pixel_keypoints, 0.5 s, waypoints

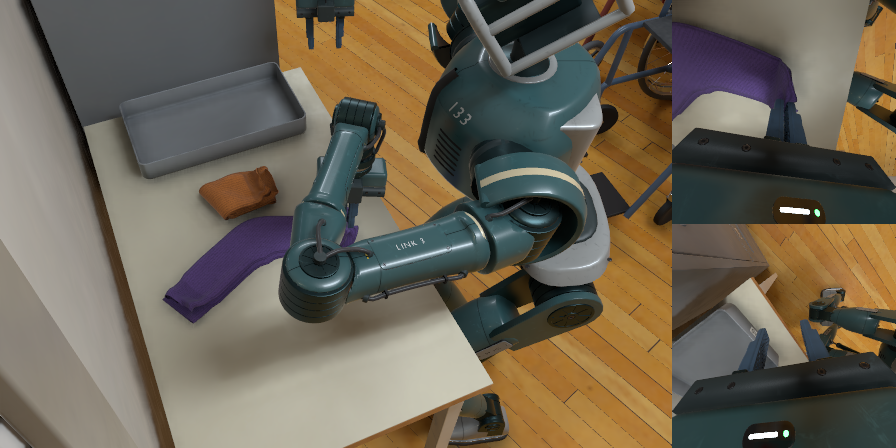R -23 -371 1381, -1 61 79, 100 -5 5, 45. L 18 -8 1173, -6 72 69, 100 2 7, 4. Base. Camera 1784, 0 -61 -79

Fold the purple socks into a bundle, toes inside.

R488150500 L441398458464470468454474469 B500500500
